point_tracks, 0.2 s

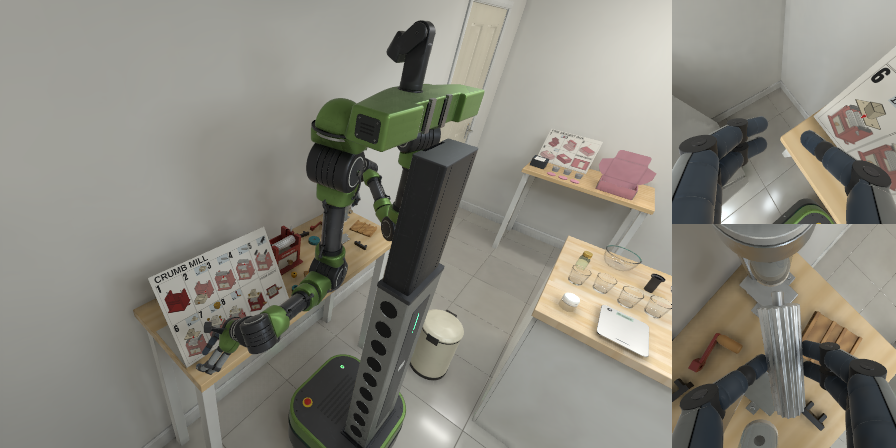R 59 -105 1733, -6 66 75, 99 -5 13, 29, tips 0 -22 145, 12 23 147, -12 24 146. L -359 370 952, -71 65 27, -19 -54 82, 32, tips 0 25 145, 12 -24 146, -12 -24 147. Base. Camera 981, 11 -84 -53
0: (349.1, 184.2, 1.643)
1: (342.0, 202.2, 1.730)
2: (351.6, 201.8, 1.736)
3: (0.000, -0.022, 0.145)
4: (0.012, 0.023, 0.147)
5: (-0.012, 0.024, 0.146)
10: (232.1, 332.9, 0.920)
11: (205.7, 349.6, 0.973)
12: (203.5, 366.0, 0.931)
13: (0.000, 0.025, 0.145)
14: (0.012, -0.024, 0.146)
15: (-0.012, -0.024, 0.147)
base: (0.000, 0.000, 0.000)

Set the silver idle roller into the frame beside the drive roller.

0: (345.7, 182.5, 1.625)
1: (339.4, 199.3, 1.717)
2: (345.9, 198.3, 1.725)
3: (0.000, -0.001, 0.137)
4: (0.012, 0.004, 0.140)
5: (-0.012, 0.007, 0.140)
10: (232.2, 333.0, 0.920)
11: (205.7, 349.7, 0.973)
12: (203.5, 366.0, 0.931)
14: (0.012, -0.025, 0.146)
